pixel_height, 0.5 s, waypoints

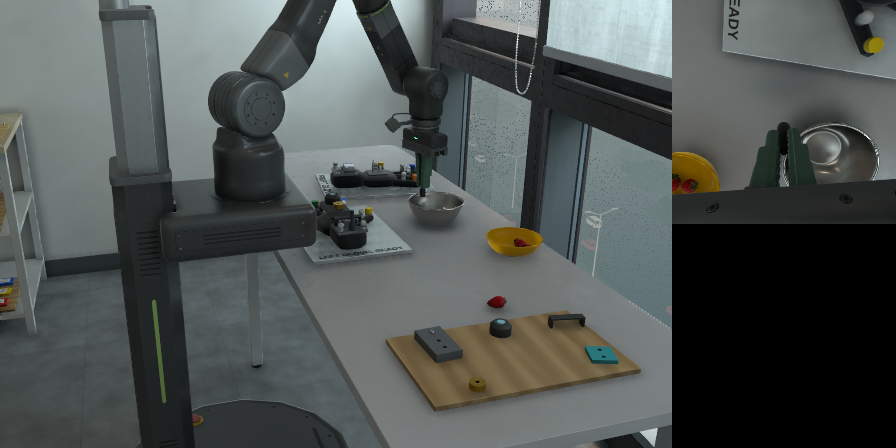R 200 503 1605, 0 100 0, -51 0 86, 7. Base. Camera 637, 0 35 94, 100 0 0

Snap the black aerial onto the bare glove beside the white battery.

R376158139501524500493 B500500500
